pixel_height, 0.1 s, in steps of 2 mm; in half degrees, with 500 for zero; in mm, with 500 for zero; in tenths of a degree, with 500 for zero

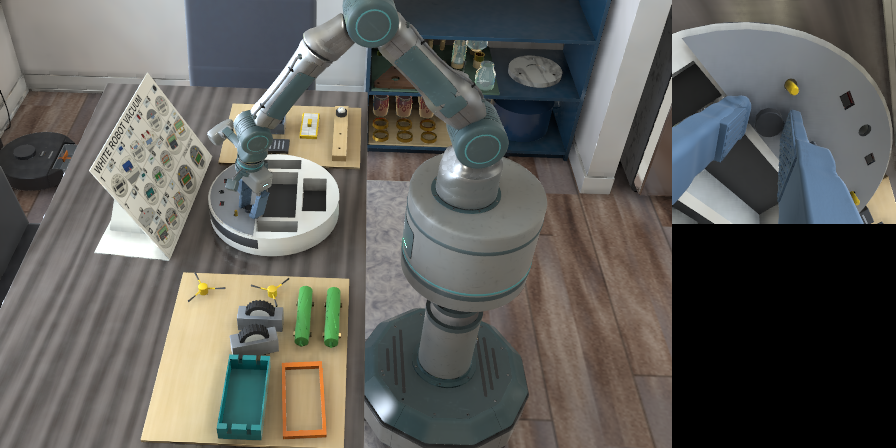R -202 1259 1457, -13 98 14, -67 -20 72, 31. Base. Camera 2103, 1 67 74, 100 -2 0

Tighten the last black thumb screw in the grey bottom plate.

R244201426500453500500 B500500500
